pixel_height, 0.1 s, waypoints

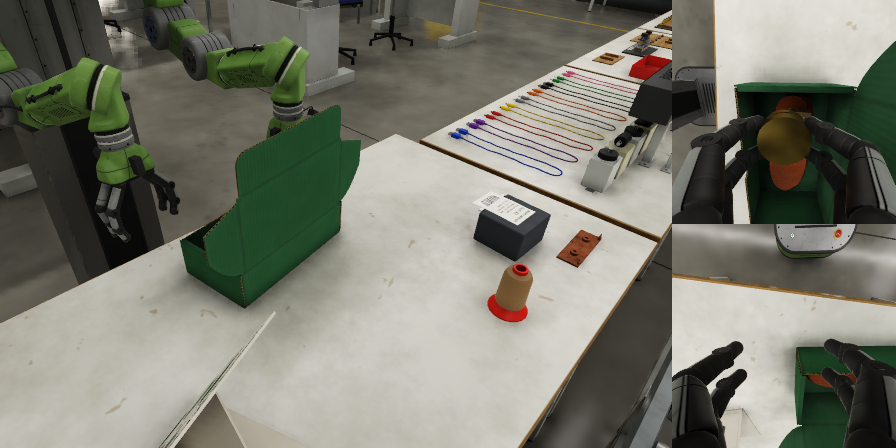R -353 536 725, 13 99 -10, 59 1 81, 90, tips 18 -53 147, 18 53 147, -18 53 147, -18 -54 147. L -84 533 875, 0 100 0, 80 0 -60, 43, tips 19 30 146, 18 -29 146, -18 -27 146, -18 28 146. Base. Camera 663, 2 60 80, 100 -3 0

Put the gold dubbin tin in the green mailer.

R144218127499500499501t500500499i500500500m500500500r500500500 L267196130499501501486t499480493i502530489m502527491r502473491 B500499501
